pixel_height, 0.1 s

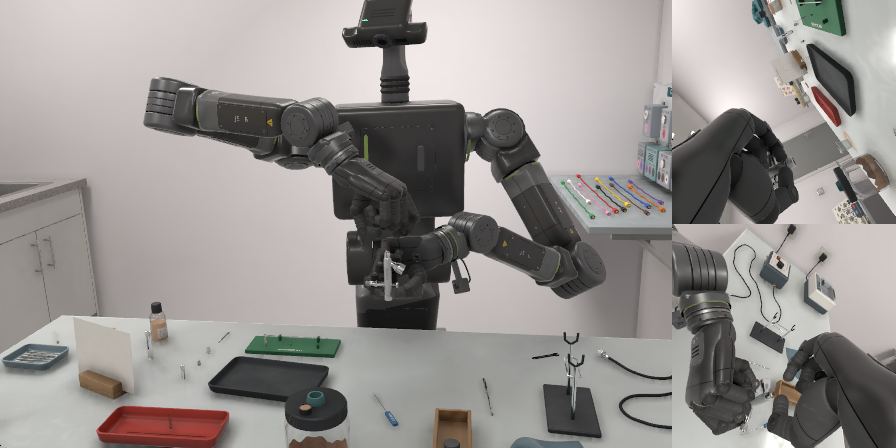R 69 263 934, 6 100 -3, 92 -6 -38, 8, tips 18 31 107, 18 63 108, 6 44 74, -10 40 66, -21 39 60. L 64 350 929, -37 24 -90, 92 0 -38, 0, tips 18 -35 106, 19 -55 108, 7 -45 63, -10 -43 56, -22 -42 51. Base. Camera 502, -1 24 97, 100 4 0

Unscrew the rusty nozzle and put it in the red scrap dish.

R385242236500500500501t500500500i500500500m500500499r500500500l499500499 L384293152500500500500t503480489i505520482m500500500r500501501l501500500
